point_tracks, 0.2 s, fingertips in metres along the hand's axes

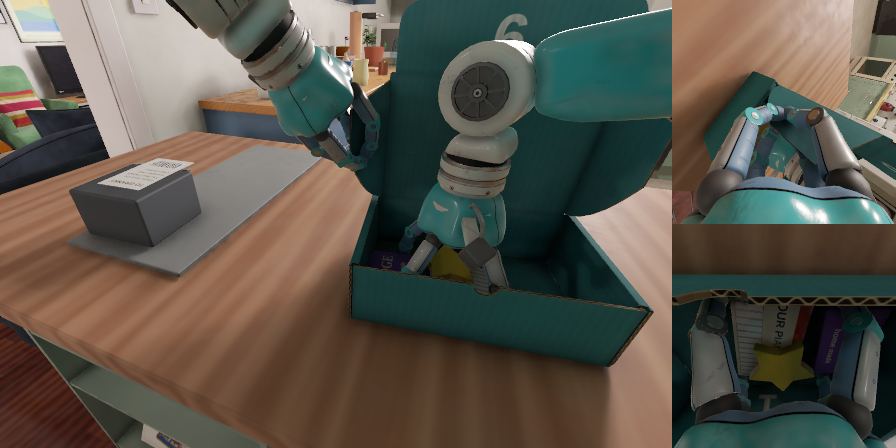R 128 71 363, 0 86 52, -52 -44 73, 126, tips 0 -73 123, 69 0 123, 0 71 123, -80 0 120. L 26 -82 361, 53 44 73, 0 -86 52, 2, tips 0 7 122, 7 0 122, 0 -8 124, -7 0 122. Base. Head 20 31. Camera 1105, 0 -85 -52
0: (466.3, 190.5, 0.301)
1: (500.2, 325.8, 0.310)
2: (401.8, 251.6, 0.417)
3 thumb: (0.000, -0.073, 0.123)
4 index: (0.069, 0.000, 0.123)
5 middle: (0.000, 0.071, 0.123)
6 ring: (-0.080, 0.000, 0.120)
10: (292.7, 70.9, 0.274)
11: (356.9, 145.8, 0.366)
12: (357.6, 159.4, 0.355)
13 thumb: (0.000, 0.007, 0.122)
14 index: (0.007, 0.000, 0.122)
15 middle: (0.000, -0.008, 0.124)
16 ring: (-0.007, 0.000, 0.122)
base: (0.000, 0.000, 0.000)
head: (0.351, 0.548)

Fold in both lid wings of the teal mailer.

0: (466.3, 190.5, 0.301)
1: (500.2, 325.9, 0.310)
2: (401.8, 251.6, 0.417)
4 index: (0.068, 0.000, 0.123)
5 middle: (0.000, 0.069, 0.123)
6 ring: (-0.079, 0.000, 0.119)
10: (291.9, 70.4, 0.274)
11: (356.9, 145.8, 0.366)
12: (357.6, 158.4, 0.355)
13 thumb: (0.000, -0.015, 0.106)
14 index: (-0.029, -0.002, 0.083)
15 middle: (-0.001, 0.023, 0.099)
16 ring: (0.030, -0.002, 0.078)
